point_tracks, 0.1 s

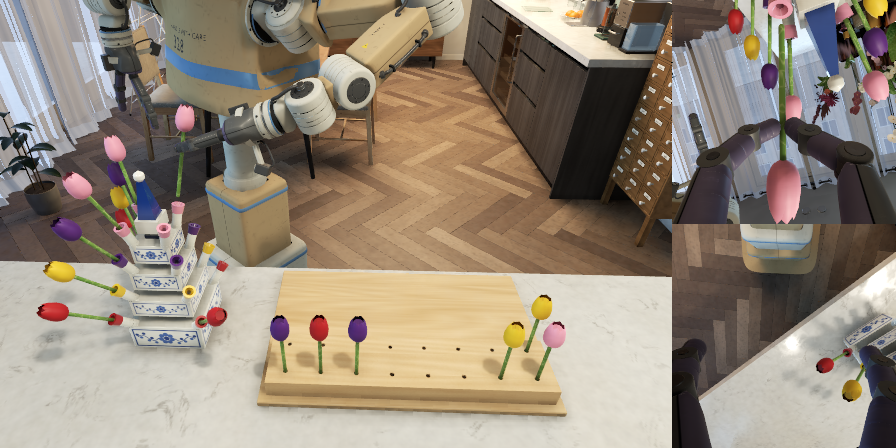R -439 -244 1004, 0 82 58, 73 39 -56, 126, tips 0 -74 146, 0 74 147. L -261 -135 785, -94 22 27, -18 35 -92, 1, tips 0 8 146, 0 -10 147. Base. Camera 714, 0 -82 -57
0: (121.7, 57.0, 0.935)
1: (121.3, 104.7, 1.045)
2: (153.1, 121.6, 0.963)
3: (0.000, -0.074, 0.146)
4: (0.000, 0.074, 0.147)
10: (245.7, 125.8, 0.753)
11: (181.4, 146.2, 0.776)
12: (187.3, 143.8, 0.795)
13: (0.000, 0.008, 0.146)
14: (0.000, -0.010, 0.147)
base: (0.000, 0.000, 0.000)

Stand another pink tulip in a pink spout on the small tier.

0: (121.6, 57.0, 0.935)
1: (121.2, 104.6, 1.045)
2: (153.0, 121.6, 0.963)
10: (244.8, 130.0, 0.755)
11: (180.9, 150.1, 0.778)
12: (186.5, 147.6, 0.797)
13: (0.000, 0.002, 0.144)
14: (0.000, -0.001, 0.143)
